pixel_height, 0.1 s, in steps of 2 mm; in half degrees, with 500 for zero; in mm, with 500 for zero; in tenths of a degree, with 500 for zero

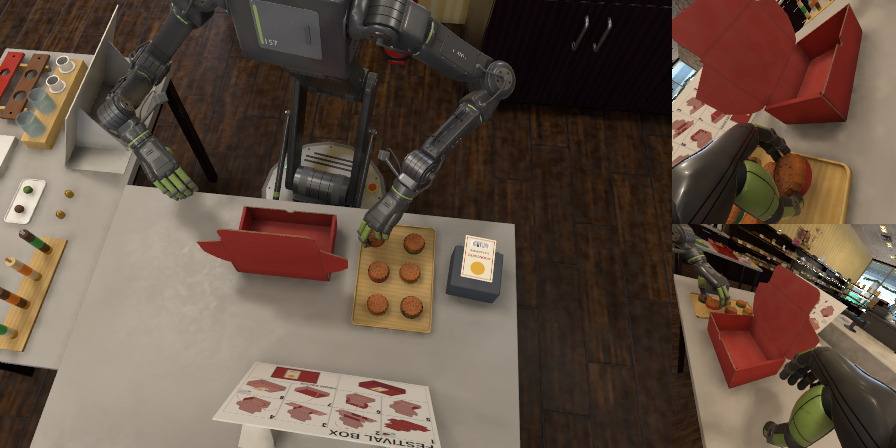R -414 1055 638, 31 95 -7, 53 -23 -82, 57, tips 15 11 124, 21 83 125, 4 83 125, -12 83 121, -27 85 109. L 62 1172 534, -3 98 -21, 78 16 61, 50, tips 15 -16 124, 24 -81 125, 6 -80 125, -10 -42 57, -22 -42 51. Base. Camera 2011, -3 90 43, 100 4 0

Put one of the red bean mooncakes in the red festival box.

R186179478500500500501t500500500i500500500m500500500r500499500 L363229437509506500485t500486498i499508499m500506499r499499499l500500500 B500500500
